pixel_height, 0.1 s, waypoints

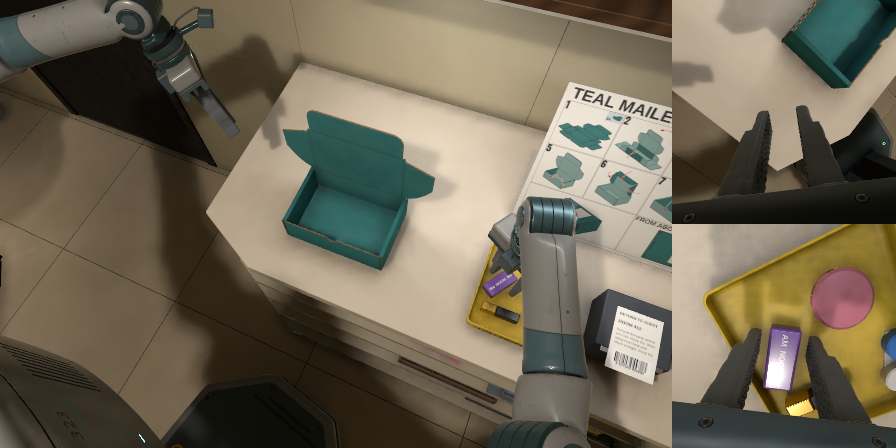R 262 916 319, 0 100 0, 53 0 -85, 46. L -271 716 583, 31 94 -15, 40 -27 -88, 26. Base. Camera 934, -8 89 44, 100 9 0

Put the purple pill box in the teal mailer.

R505278019500500501479 L229124217500499500500 B500500500
